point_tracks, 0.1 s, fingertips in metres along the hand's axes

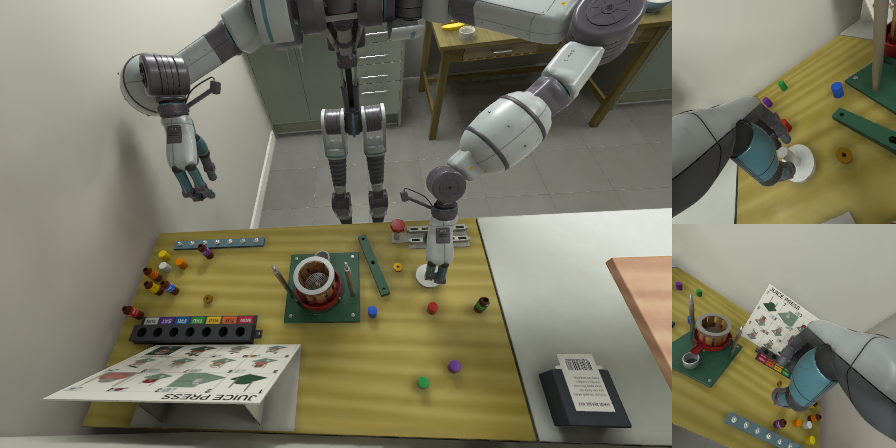R -324 -102 771, 13 57 81, -2 82 -57, 41, tips 21 27 153, 34 89 154, 9 88 155. L 275 121 876, 13 56 82, 3 -83 56, 34, tips 21 -31 153, 34 -85 155, 9 -85 154. Base. Camera 899, -13 -55 -82
0: (181.9, 145.9, 0.674)
1: (210.3, 174.0, 0.788)
2: (203.9, 191.8, 0.754)
3 thumb: (0.021, 0.027, 0.153)
4 index: (0.034, 0.089, 0.154)
5 middle: (0.009, 0.088, 0.155)
10: (436.5, 244.4, 0.777)
11: (429.1, 256.8, 0.891)
12: (431.8, 273.7, 0.861)
13 thumb: (0.021, -0.031, 0.153)
14 index: (0.034, -0.085, 0.155)
15 middle: (0.009, -0.085, 0.154)
base: (0.000, 0.000, 0.000)

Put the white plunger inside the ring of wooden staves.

0: (181.9, 146.0, 0.674)
1: (210.3, 174.1, 0.789)
2: (204.0, 191.8, 0.754)
3 thumb: (0.021, 0.028, 0.153)
4 index: (0.033, 0.089, 0.155)
5 middle: (0.009, 0.089, 0.155)
10: (436.6, 244.2, 0.777)
11: (429.2, 257.2, 0.890)
12: (431.7, 273.1, 0.861)
13 thumb: (0.021, -0.034, 0.153)
14 index: (0.034, -0.083, 0.155)
15 middle: (0.009, -0.084, 0.154)
